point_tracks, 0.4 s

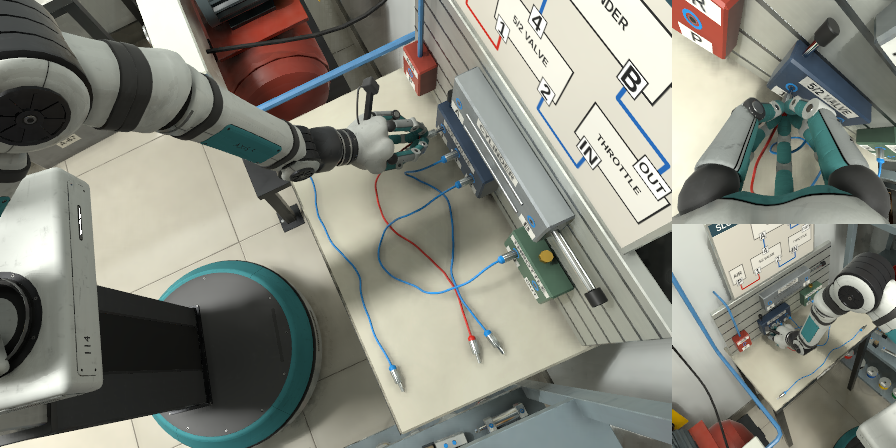R 147 -157 851, 84 -19 51, 25 97 -5, 7, tips 0 -12 147, 12 -4 147, 7 10 147, -6 9 146, -11 -3 146. Camera 884, -16 -28 -95
0: (362.0, 143.8, 0.791)
1: (413.6, 129.7, 0.852)
2: (417.6, 144.2, 0.850)
3: (0.000, -0.012, 0.147)
4: (0.012, -0.004, 0.147)
5: (0.007, 0.010, 0.147)
6: (-0.006, 0.009, 0.146)
7: (-0.011, -0.003, 0.146)

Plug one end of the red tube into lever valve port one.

0: (365.9, 141.7, 0.790)
1: (417.9, 129.8, 0.851)
2: (420.7, 140.3, 0.850)
3: (0.000, -0.011, 0.146)
4: (0.010, -0.003, 0.147)
5: (0.007, 0.009, 0.146)
6: (-0.006, 0.000, 0.142)
7: (-0.004, 0.003, 0.143)
